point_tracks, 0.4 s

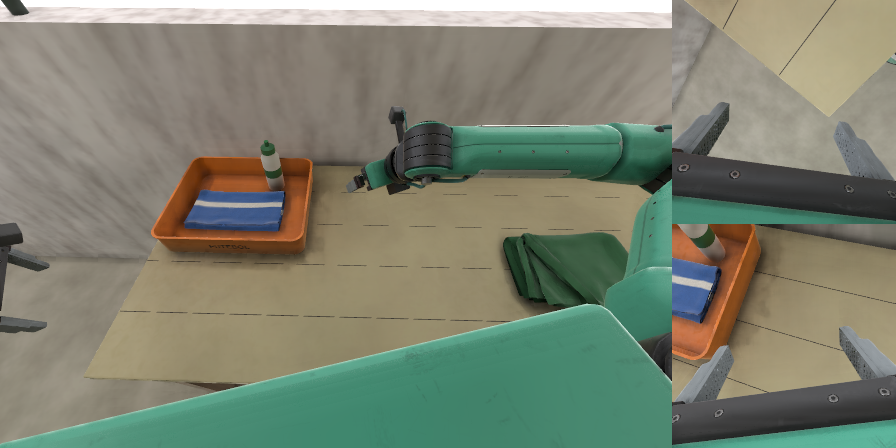R 88 -102 599, -25 4 97, 91 -32 26, 110. L -542 127 462, -2 47 88, 43 80 -42, 109. Base. Head -12 52. Camera 656, 0 -62 -79
0: (397.8, 166.2, 0.483)
1: (347.7, 187.4, 0.583)
2: (396.2, 171.9, 0.616)
10: (-52.1, 273.7, 0.356)
11: (32.7, 328.1, 0.435)
12: (37.0, 262.6, 0.489)
base: (0.000, 0.000, 0.000)
head: (-0.209, 0.906)

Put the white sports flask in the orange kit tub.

done
